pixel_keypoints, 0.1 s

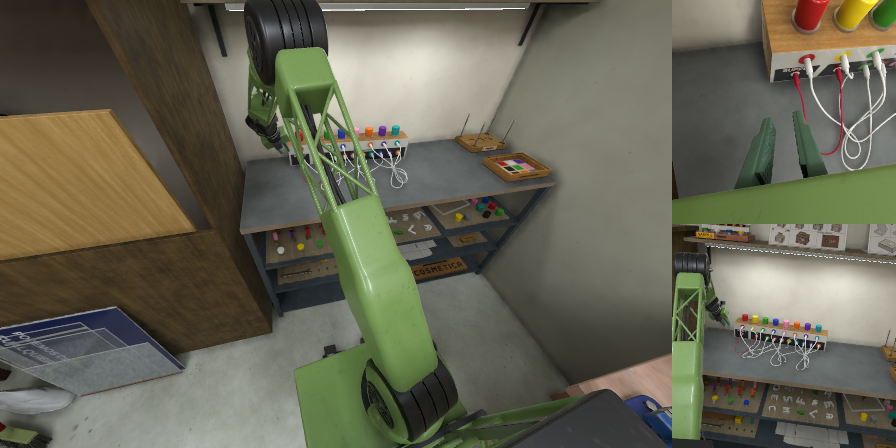R -240 -346 1063, 15 19 97, 94 -32 -8, 24. Base. Camera 648, 0 -71 -71

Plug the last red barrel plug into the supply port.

R437362455440390457449387462 B500500500
